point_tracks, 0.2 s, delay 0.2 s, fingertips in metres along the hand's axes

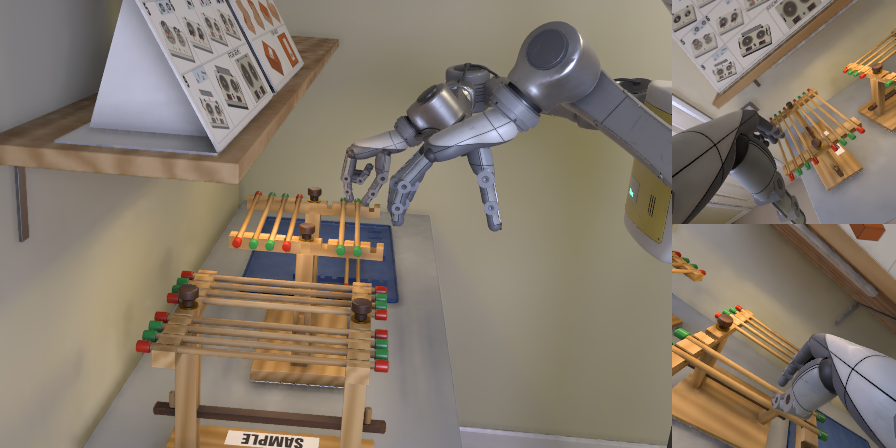R 44 -54 1558, -22 92 32, -97 -24 1, 5, tips 16 35 135, 17 65 136, 7 47 80, -11 43 71. L 142 -11 1011, -6 95 31, 100 8 -4, 104, tips 9 10 133, 25 -112 135, 6 -113 135, -11 -113 131. Base. Camera 755, 6 -95 -31
0: (371.6, 137.6, 1.520)
1: (363.3, 197.1, 1.558)
2: (351.3, 194.2, 1.558)
3 thumb: (0.016, 0.035, 0.135)
4 index: (0.017, 0.065, 0.136)
5 middle: (0.007, 0.047, 0.080)
6 ring: (-0.011, 0.043, 0.071)
10: (456.1, 122.2, 0.973)
11: (494.2, 218.6, 1.008)
12: (397.5, 210.9, 1.013)
13 thumb: (0.009, 0.010, 0.133)
14 index: (0.025, -0.112, 0.135)
15 middle: (0.006, -0.113, 0.135)
16 ring: (-0.011, -0.113, 0.131)
base: (0.000, 0.000, 0.000)

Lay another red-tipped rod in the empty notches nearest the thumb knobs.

0: (362.7, 127.6, 1.616)
1: (362.8, 184.6, 1.651)
2: (351.1, 183.3, 1.653)
3 thumb: (0.016, 0.035, 0.134)
10: (456.2, 121.3, 0.975)
11: (494.3, 217.6, 1.009)
12: (397.6, 209.9, 1.015)
